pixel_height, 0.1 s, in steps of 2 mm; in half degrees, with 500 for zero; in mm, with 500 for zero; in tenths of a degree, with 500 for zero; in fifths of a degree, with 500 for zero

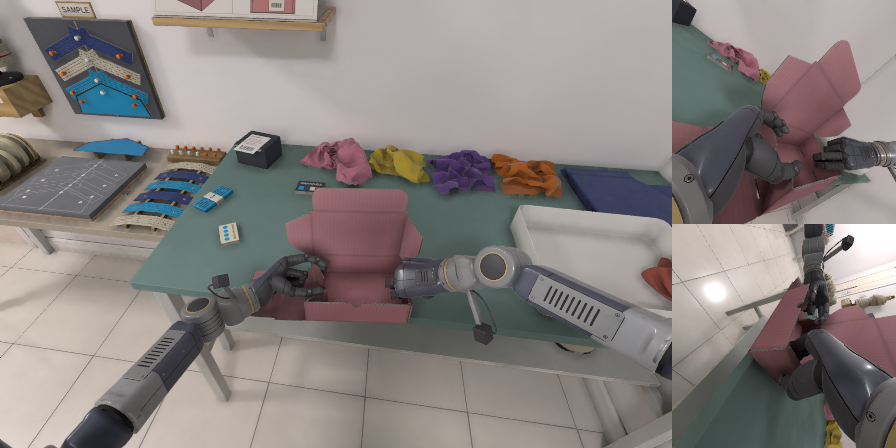R 151 589 434, 0 88 48, -100 -2 2, 3, tips 13 40 121, 22 58 124, 3 58 123, -10 43 56, -22 41 51. L -37 557 445, 99 12 -8, -9 10 -99, 49, tips 20 -16 125, 24 -79 125, 9 -82 125, -10 -41 65, -21 -40 58. Base. Head 8 42. Camera 1421, 0 67 74, 100 0 0

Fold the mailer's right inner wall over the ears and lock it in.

R405294412499501498497t502511496i500494497m502491496r500501499l500501500 L318280428498500501501t494501500i500501500m497502500r500500500l500500500 B500500500 E500500
